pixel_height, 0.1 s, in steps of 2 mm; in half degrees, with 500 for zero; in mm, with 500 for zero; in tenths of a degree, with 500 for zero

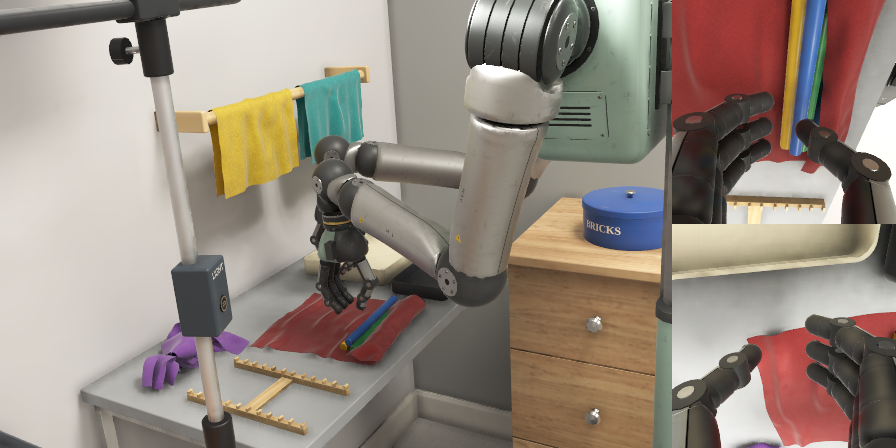R -49 557 1473, -5 100 2, 83 5 -56, 36, tips 0 -28 145, 23 26 147, 0 26 147, -23 26 147. L -24 562 1271, 5 100 -3, 87 -6 -49, 18, tips 0 19 145, 23 -17 147, 0 -17 146, -23 -18 147. Base. Camera 1393, -3 31 95, 100 9 0

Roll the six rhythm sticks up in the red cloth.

R337260418500500500499t500500500i500500500m500500500r500500500 L335301416501499502499t500500500i500500500m500500500r500500500 B500500500
